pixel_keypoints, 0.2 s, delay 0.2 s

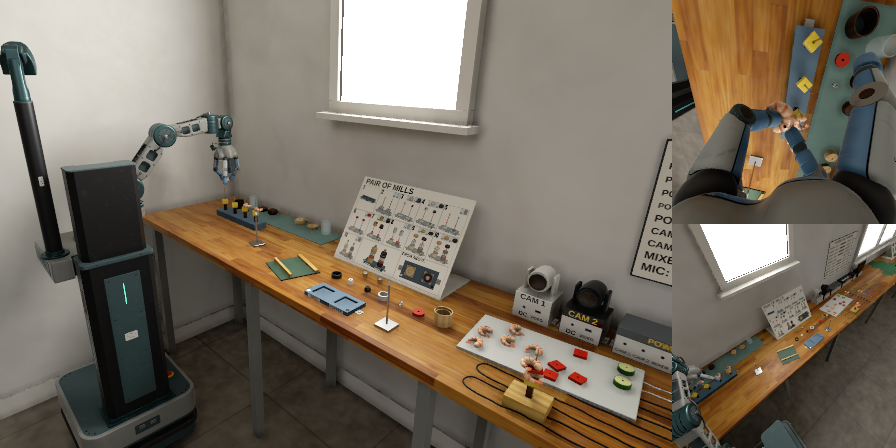R -528 -228 2071, 0 94 35, 99 -4 13, 14, tips 0 -17 157, 111 0 148, 0 15 157, -111 0 149. Base. Camera 1558, 2 -94 -33

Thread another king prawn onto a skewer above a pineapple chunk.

R390401521390438519394438519t500502499i500500500m500496498r501500500 B500500500
